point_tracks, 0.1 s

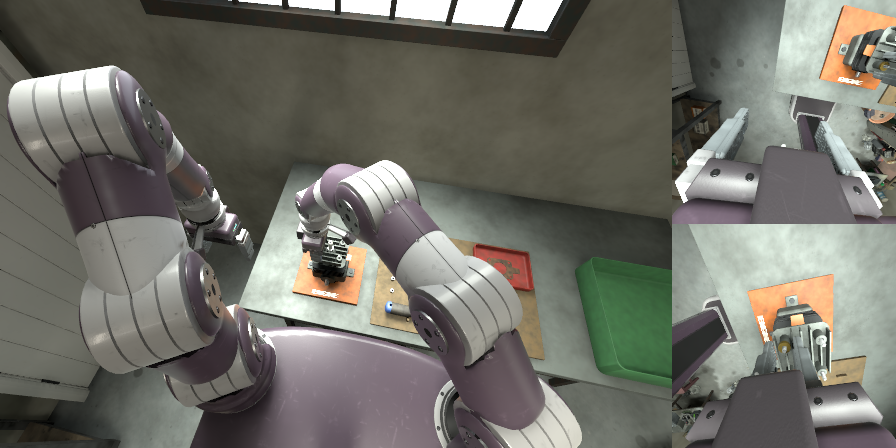R -49 76 851, -1 55 84, 20 -82 54, 26. L -250 59 723, 0 56 83, 98 17 -11, 94. Base. Camera 1721, 0 -55 -84
0: (314.9, 227.2, 0.751)
1: (315.0, 258.2, 0.839)
2: (318.9, 243.6, 0.863)
10: (209.3, 219.0, 0.624)
11: (250.1, 252.9, 0.717)
12: (203.7, 244.1, 0.730)
base: (0.000, 0.000, 0.000)

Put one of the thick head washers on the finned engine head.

0: (314.9, 227.1, 0.751)
1: (315.0, 258.1, 0.839)
2: (318.9, 243.5, 0.864)
10: (209.3, 219.0, 0.624)
11: (250.1, 252.8, 0.717)
12: (203.7, 244.0, 0.730)
